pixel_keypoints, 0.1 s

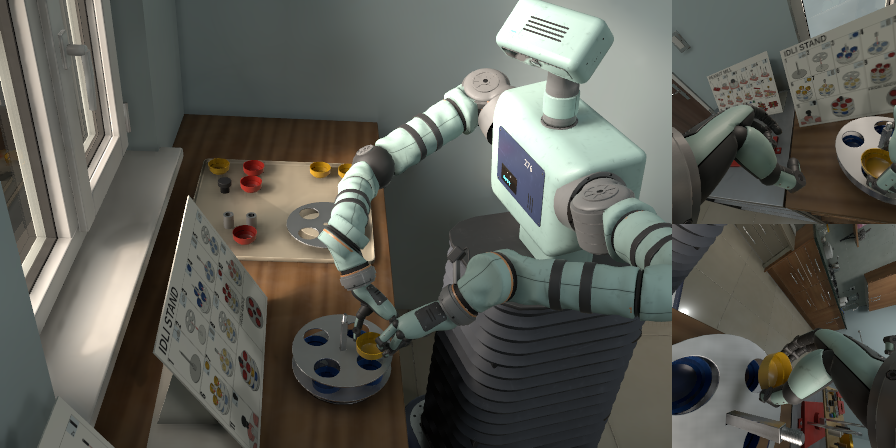R 68 218 1358, -20 92 34, 87 33 -38, 49, tips 13 7 105, 18 69 105, 4 70 105. L 100 190 1184, -26 57 78, 86 -23 45, 26, tips 14 -13 91, 13 -66 91, 5 -36 62. Base. Camera 1070, 5 -81 -58

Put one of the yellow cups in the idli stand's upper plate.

R551595504522673502549690506t501514499i500491499m500496500 L588622500574670501549684499t500500500i499500500m500499499 B500500500
